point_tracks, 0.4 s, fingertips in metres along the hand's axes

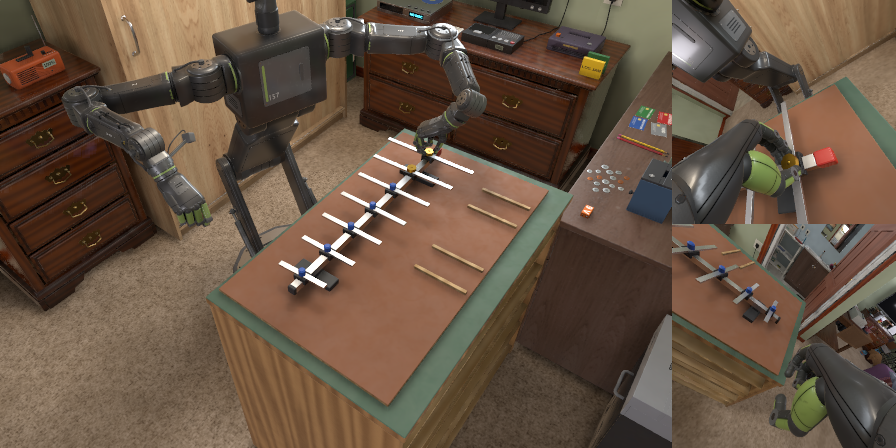R -345 -6 1326, 2 71 70, 76 45 -48, 15, tips 18 26 107, 17 68 107, 6 43 74, -10 40 66, -21 39 60. L 285 -223 1625, 3 73 68, 91 27 -32, 15, tips 25 -32 124, 22 -65 126, 5 -60 125, -10 -41 57, -22 -41 51. Base. Camera 1926, -3 -72 -70
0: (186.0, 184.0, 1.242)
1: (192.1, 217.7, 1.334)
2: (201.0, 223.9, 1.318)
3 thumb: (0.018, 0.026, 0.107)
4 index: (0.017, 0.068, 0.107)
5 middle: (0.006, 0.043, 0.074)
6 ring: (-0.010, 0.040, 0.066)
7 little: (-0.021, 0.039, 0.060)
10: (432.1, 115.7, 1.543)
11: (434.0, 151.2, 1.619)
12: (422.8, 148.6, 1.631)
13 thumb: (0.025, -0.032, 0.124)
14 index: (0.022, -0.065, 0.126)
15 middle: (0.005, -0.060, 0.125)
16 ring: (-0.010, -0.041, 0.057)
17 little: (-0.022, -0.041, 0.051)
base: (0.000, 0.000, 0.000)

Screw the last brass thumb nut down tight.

0: (186.0, 184.0, 1.242)
1: (192.2, 217.7, 1.335)
2: (201.1, 224.0, 1.318)
3 thumb: (0.017, 0.025, 0.107)
6 ring: (-0.010, 0.040, 0.065)
10: (432.4, 115.4, 1.544)
11: (435.4, 151.0, 1.618)
12: (422.1, 147.9, 1.632)
13 thumb: (0.027, -0.028, 0.124)
14 index: (0.023, -0.070, 0.126)
15 middle: (0.005, -0.063, 0.125)
17 little: (-0.021, -0.041, 0.052)
